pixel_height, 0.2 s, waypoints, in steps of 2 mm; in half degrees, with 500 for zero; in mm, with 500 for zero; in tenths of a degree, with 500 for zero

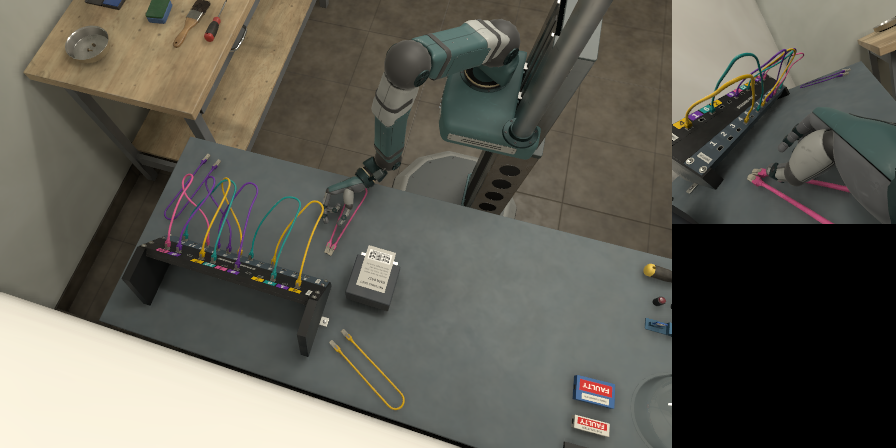R -70 1207 503, -23 36 -91, -97 2 25, 12, tips 16 28 125, 16 66 126, 6 43 74. Base. Camera 2090, -5 93 38, 100 5 0

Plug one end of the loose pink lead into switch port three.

R332221441500499500501t500500500i500499499m500500500 B500500500
